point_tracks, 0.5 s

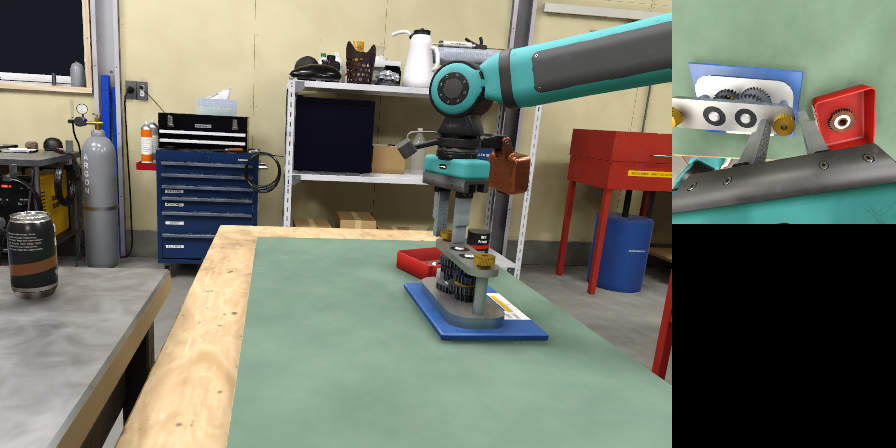R 183 14 839, -5 98 21, -40 -21 89, 40. Camera 1098, 5 -98 -21
0: (455.4, 157.1, 0.813)
1: (459.5, 235.7, 0.812)
2: (437.3, 227.3, 0.865)

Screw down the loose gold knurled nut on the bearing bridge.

0: (453.0, 112.1, 0.794)
1: (462.3, 193.9, 0.781)
2: (430.4, 185.6, 0.857)
